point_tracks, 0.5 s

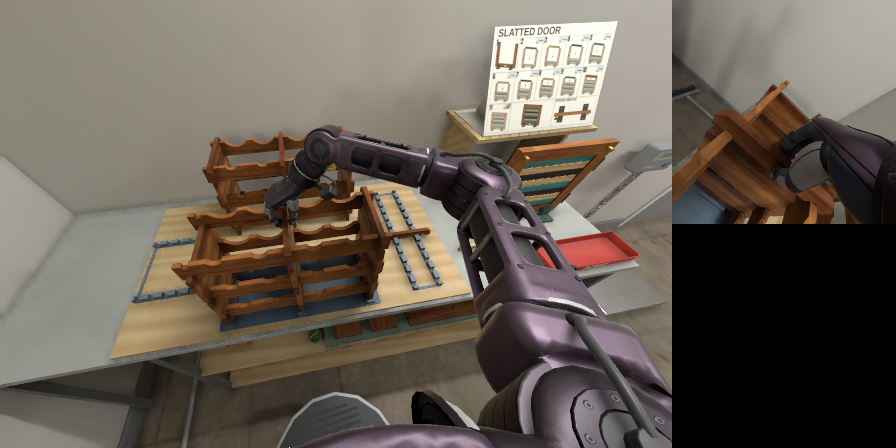R -115 -5 545, -2 65 76, -98 13 -13, 7, tips 13 29 104, 20 49 105, 7 49 105, -9 36 47, -17 32 47. Base. Head -15 49. Camera 1523, 0 -65 -76
0: (275.5, 178.8, 0.454)
1: (290.3, 219.9, 0.547)
2: (278.5, 221.4, 0.543)
3: (0.013, 0.029, 0.104)
4: (0.020, 0.049, 0.105)
5: (0.007, 0.049, 0.105)
6: (-0.009, 0.036, 0.047)
7: (-0.017, 0.032, 0.047)
base: (0.000, 0.000, 0.000)
head: (-0.267, 0.859)

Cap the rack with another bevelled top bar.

0: (275.9, 183.1, 0.462)
1: (289.1, 223.0, 0.554)
2: (280.3, 224.2, 0.552)
3: (0.016, 0.052, 0.094)
4: (0.018, 0.038, 0.101)
5: (0.005, 0.038, 0.100)
head: (-0.268, 0.859)
